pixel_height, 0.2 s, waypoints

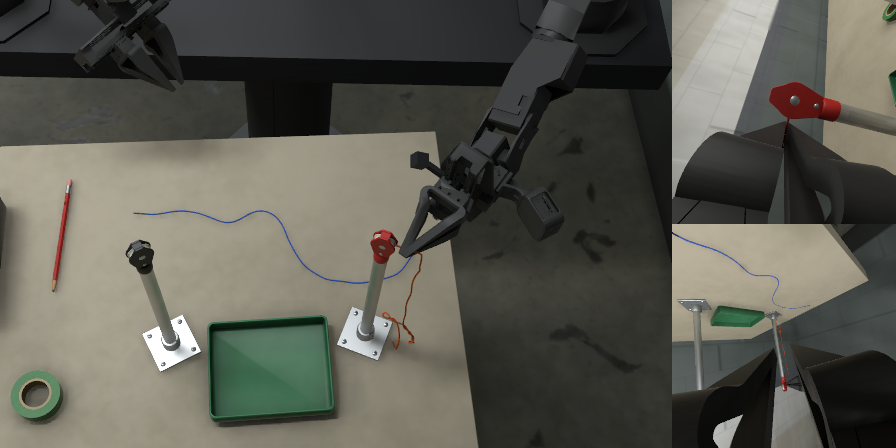R -170 994 703, 68 48 -55, 61 5 79, 14. L 119 887 415, -61 5 -79, 2 100 5, 1. Camera 1178, 4 89 45, 100 -4 0

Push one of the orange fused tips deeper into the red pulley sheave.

R172079184500500500500 L410248291500500500499
